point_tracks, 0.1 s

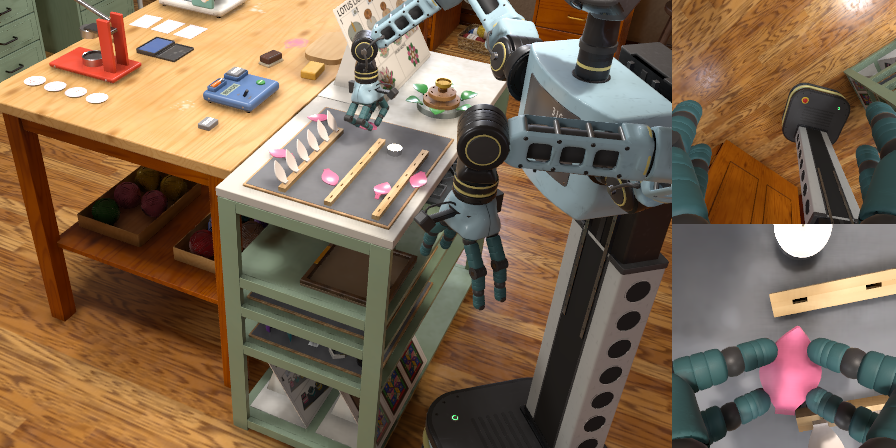R 85 -248 2073, 7 85 52, -59 45 -67, 17, tips 19 -11 110, 19 22 110, -19 22 108, -19 -17 106. L 182 66 1156, -3 81 59, -48 -53 70, 112, tips 19 66 131, 19 -66 131, -19 -66 131, -19 66 131. Base. Camera 1918, 3 -81 -59
0: (365.8, 83.8, 2.011)
1: (371.9, 124.8, 2.085)
2: (363.9, 130.1, 2.060)
3: (0.019, -0.011, 0.110)
4: (0.019, 0.022, 0.110)
5: (-0.019, 0.022, 0.108)
6: (-0.019, -0.017, 0.106)
10: (471.5, 200.3, 1.086)
11: (434.8, 243.6, 1.202)
12: (488.7, 295.4, 1.110)
13: (0.019, 0.066, 0.131)
14: (0.019, -0.066, 0.131)
15: (-0.019, -0.066, 0.131)
16: (-0.019, 0.066, 0.131)
base: (0.000, 0.000, 0.000)

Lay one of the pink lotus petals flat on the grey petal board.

0: (368.5, 82.6, 2.004)
1: (373.8, 124.8, 2.072)
2: (369.1, 128.0, 2.058)
3: (0.019, -0.004, 0.105)
4: (0.019, 0.012, 0.104)
5: (-0.019, 0.016, 0.105)
6: (-0.019, -0.014, 0.105)
10: (471.5, 200.2, 1.086)
11: (434.9, 243.5, 1.202)
12: (488.8, 295.3, 1.111)
